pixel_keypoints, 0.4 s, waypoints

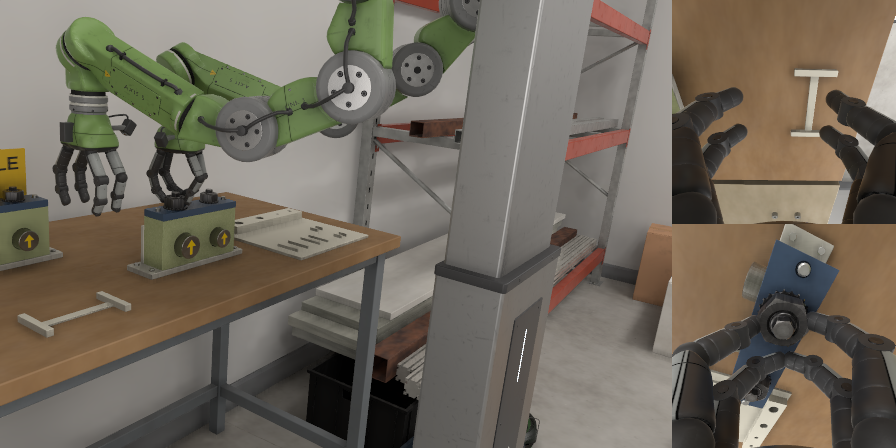R -318 -59 1245, -8 96 27, -98 -13 16, 33, tips 16 -25 147, 18 25 147, -18 6 141, -18 -5 141. L -418 -39 1046, -8 96 25, 82 21 -53, 70, tips 18 43 146, 18 -43 146, -18 -43 146, -18 43 147. Base. Camera 426, 9 -96 -25

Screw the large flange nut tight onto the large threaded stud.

R344368500357458500329453501t500499500i500501500m500501500r500499500 L255359500273473499239457501t500500500i500500500m500500500r500501500 B500500500
